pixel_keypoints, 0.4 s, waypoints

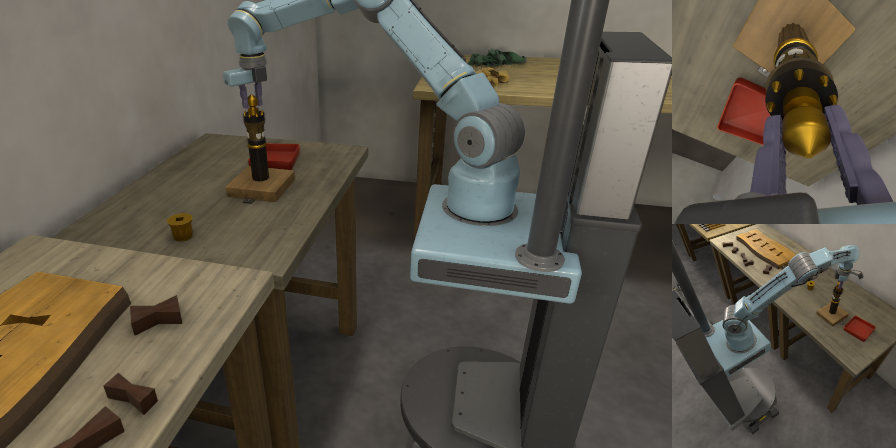R -209 -325 1366, 3 87 49, -84 29 -46, 28. Base. Camera 1419, -3 -87 -49

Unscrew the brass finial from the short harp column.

R416246500431312502410319498
